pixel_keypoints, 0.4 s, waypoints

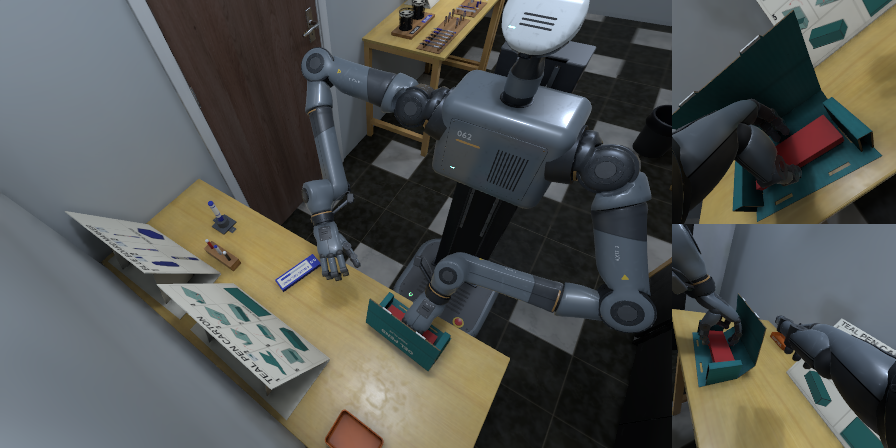R 21 121 959, 32 78 55, -2 58 -82, 0, tips 67 95 80, 27 81 105, 6 85 111, -16 79 105. L 214 285 961, 4 56 83, 65 -64 40, 51, tips 17 -13 124, 27 -80 125, 6 -80 125, -13 -42 56. Base. Camera 1021, -10 -57 -81

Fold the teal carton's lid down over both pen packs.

R519551422526593438524602441i500500500m500500500r500500500 L605598509606608508588635511t500505500i501495500m500495500r500501510 B500500499
